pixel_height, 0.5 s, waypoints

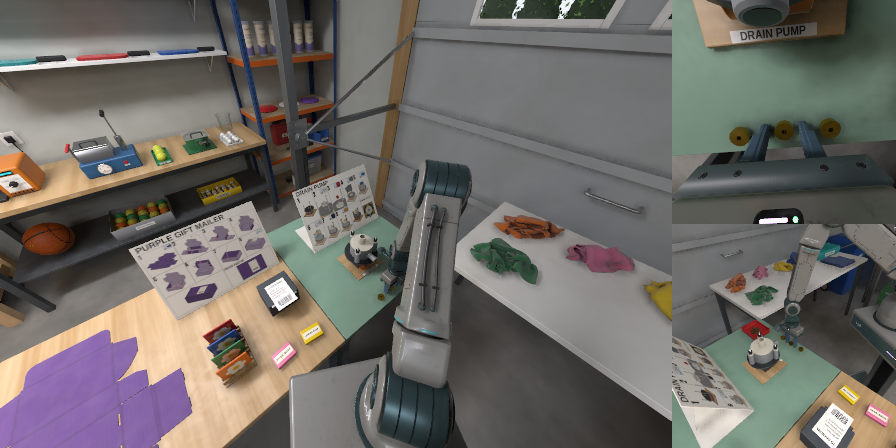R 224 807 496, 0 100 0, 78 0 63, 42. Base. Camera 822, 0 68 73, 100 0 0

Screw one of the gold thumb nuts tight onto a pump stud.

R390285018500500500459 B500500500
